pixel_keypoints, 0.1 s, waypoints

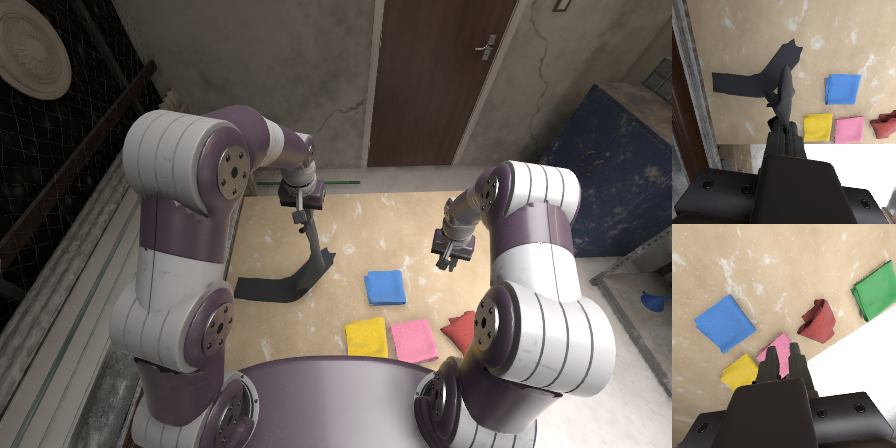R 308 112 803, 14 63 77, 92 20 -33, 16. L -73 -15 722, 2 54 84, 99 11 -9, 5. Base. Head 0 52. Camera 1783, 0 -62 -79

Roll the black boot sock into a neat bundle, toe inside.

R616521500602556500615561500 L467440511479487509467484512 B500500500 E499501
